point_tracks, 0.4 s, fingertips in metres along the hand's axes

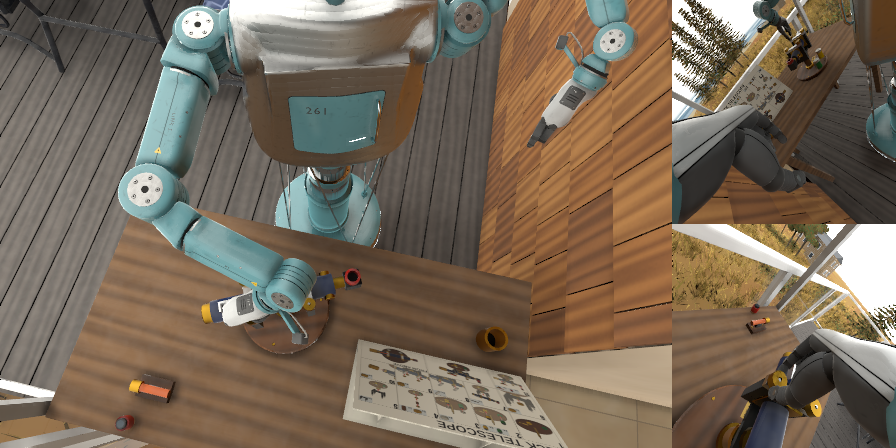R -177 195 867, -1 33 94, -99 14 -7, 12, tips 13 27 124, 16 65 125, 7 45 63. L 462 -209 958, -2 34 94, 56 -77 30, 33, tips 15 -14 124, 15 -80 125, 6 -44 74. Base. Camera 1122, 2 -34 -94
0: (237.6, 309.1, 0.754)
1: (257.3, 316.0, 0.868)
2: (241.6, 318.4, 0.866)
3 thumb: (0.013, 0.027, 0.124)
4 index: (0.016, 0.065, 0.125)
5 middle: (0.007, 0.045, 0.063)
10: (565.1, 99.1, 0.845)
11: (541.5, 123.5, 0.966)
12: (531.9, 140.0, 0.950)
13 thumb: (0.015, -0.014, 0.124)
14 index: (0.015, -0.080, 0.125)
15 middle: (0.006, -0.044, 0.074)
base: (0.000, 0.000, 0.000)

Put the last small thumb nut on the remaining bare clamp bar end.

0: (236.9, 309.6, 0.754)
1: (258.4, 316.5, 0.868)
2: (240.0, 317.8, 0.867)
3 thumb: (0.014, 0.022, 0.125)
4 index: (0.016, 0.070, 0.125)
5 middle: (0.007, 0.045, 0.064)
10: (564.9, 99.0, 0.845)
11: (541.4, 123.4, 0.966)
12: (531.8, 140.0, 0.950)
14 index: (0.016, -0.080, 0.125)
